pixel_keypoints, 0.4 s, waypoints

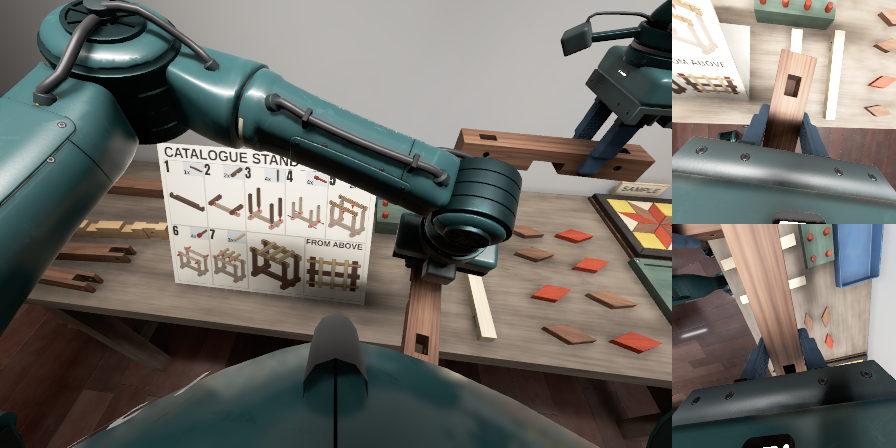R 349 -97 391, 0 67 74, 18 -73 66, 40. L 140 61 427, 11 38 92, 96 20 -20, 40. Base. Head 0 48. Camera 1351, 0 -67 -74

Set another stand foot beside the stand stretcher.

R819255496752411507738381489 L612519499596561508582555490 B503568484 E500499
